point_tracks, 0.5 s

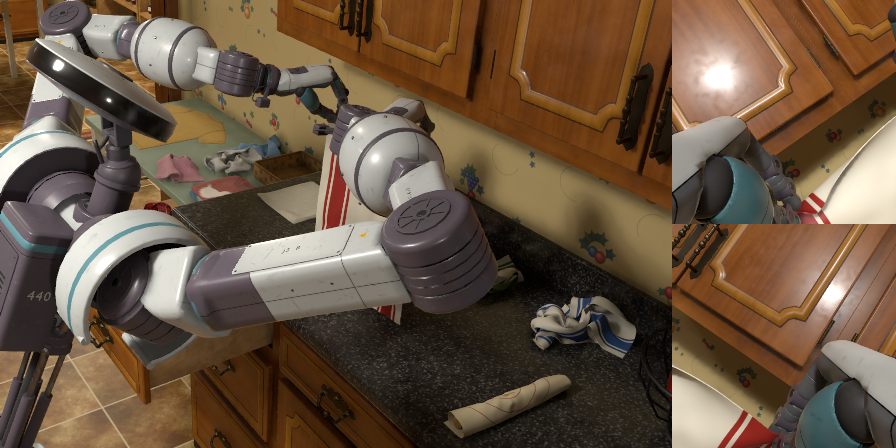R 153 -150 1558, 33 47 82, 52 -81 26, 0, tips 19 50 152, 30 61 155, 5 59 153. L 8 -238 1727, 52 61 61, -76 64 1, 0, tips 24 -50 154, 33 -66 155, 7 -59 153. Base. Camera 1957, 6 -88 -47
0: (396.2, 111.4, 1.460)
1: (409.9, 151.1, 1.555)
2: (414.9, 143.1, 1.560)
3: (0.019, 0.050, 0.152)
4: (0.030, 0.061, 0.155)
5: (0.005, 0.059, 0.153)
10: (309.3, 75.1, 1.655)
11: (335.0, 117.5, 1.727)
12: (342.0, 111.6, 1.727)
13: (0.024, -0.050, 0.154)
14: (0.033, -0.066, 0.155)
15: (0.007, -0.059, 0.153)
base: (0.000, 0.000, 0.000)

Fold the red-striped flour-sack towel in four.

0: (396.1, 111.3, 1.460)
1: (409.8, 151.1, 1.555)
2: (414.9, 143.0, 1.560)
3: (0.025, 0.080, 0.139)
4: (0.028, 0.040, 0.144)
5: (0.007, 0.050, 0.148)
10: (309.2, 75.1, 1.654)
11: (335.0, 117.4, 1.727)
12: (342.0, 111.5, 1.727)
13: (0.025, -0.085, 0.138)
14: (0.028, -0.043, 0.145)
15: (0.007, -0.051, 0.149)
